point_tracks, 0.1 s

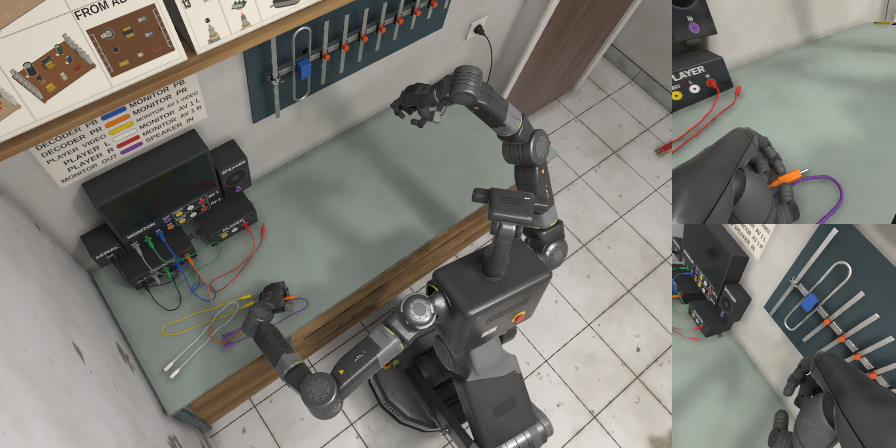R 191 -274 1355, -6 44 89, -83 -52 20, 8, tips 18 31 106, 18 64 108, 7 43 74, -10 40 66, -22 39 60. L -154 245 1666, 43 31 85, 21 88 -43, 3, tips 18 -34 105, 18 -59 108, 6 -43 74, -10 -40 66, -22 -39 60. Base. Camera 1604, 6 -44 -89
0: (415.9, 89.5, 1.247)
1: (411.2, 122.6, 1.352)
2: (402.2, 117.6, 1.357)
3: (0.018, 0.031, 0.106)
4: (0.018, 0.064, 0.108)
5: (0.007, 0.043, 0.074)
6: (-0.010, 0.040, 0.066)
7: (-0.022, 0.039, 0.060)
10: (268.3, 290.6, 1.564)
11: (288.7, 301.0, 1.661)
12: (287.6, 294.5, 1.671)
13: (0.018, -0.034, 0.105)
14: (0.018, -0.059, 0.108)
15: (0.006, -0.043, 0.074)
16: (-0.010, -0.040, 0.066)
17: (-0.022, -0.039, 0.060)
base: (0.000, 0.000, 0.000)

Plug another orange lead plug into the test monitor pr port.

0: (415.8, 89.4, 1.247)
1: (411.2, 122.5, 1.352)
2: (402.0, 117.5, 1.357)
7: (-0.021, 0.039, 0.060)
10: (268.4, 290.6, 1.566)
11: (288.9, 301.2, 1.663)
12: (287.7, 294.3, 1.673)
13: (0.017, -0.030, 0.106)
14: (0.018, -0.054, 0.108)
15: (0.005, -0.044, 0.074)
17: (-0.021, -0.039, 0.059)
base: (0.000, 0.000, -0.001)
